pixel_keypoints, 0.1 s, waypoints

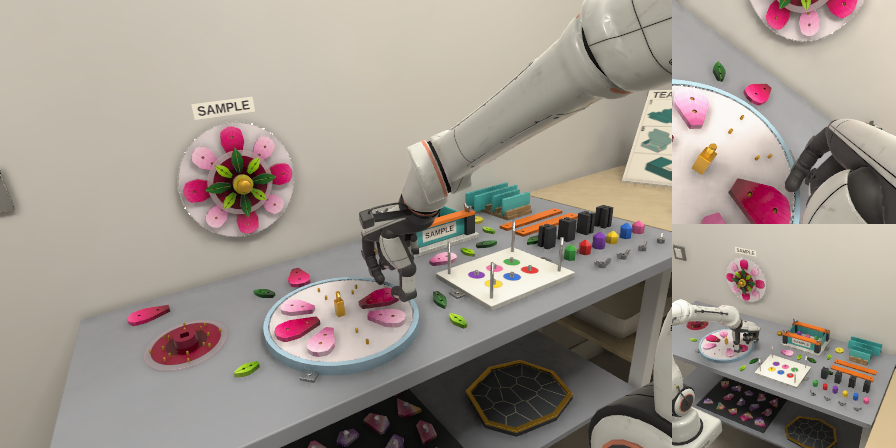R 102 126 778, 12 93 35, -40 -28 87, 25, tips 24 35 155, 24 99 157, 9 64 89, -14 60 80, -31 60 73. Base. Camera 426, -11 -93 -34

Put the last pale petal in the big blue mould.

R549506501560601498546585505t500499500i500500500m500497512r500498508l501497507 B500500500
